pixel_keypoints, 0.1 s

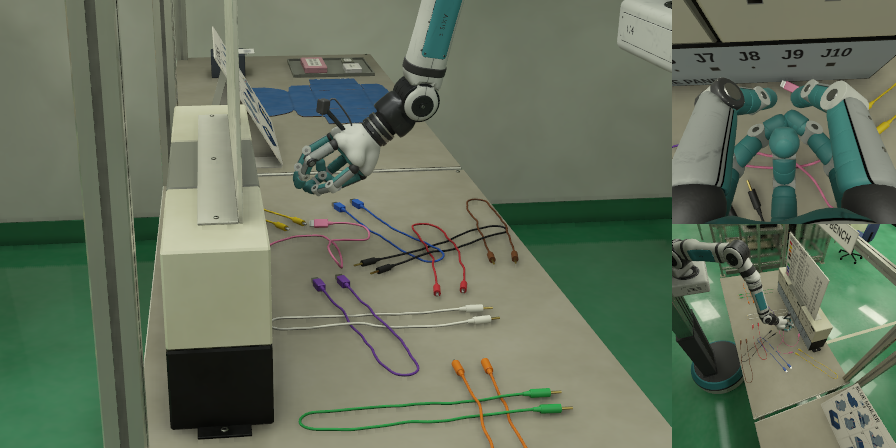R -50 -65 1842, -76 63 15, 47 37 80, 19, tips 0 -24 146, 23 -8 147, 6 4 142, 13 -17 93, -4 0 138. Base. Camera 716, 0 -94 -35

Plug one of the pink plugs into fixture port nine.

R512413505457468514468479510t500501500i500500500m491494493r500500500l509504493 B500500500
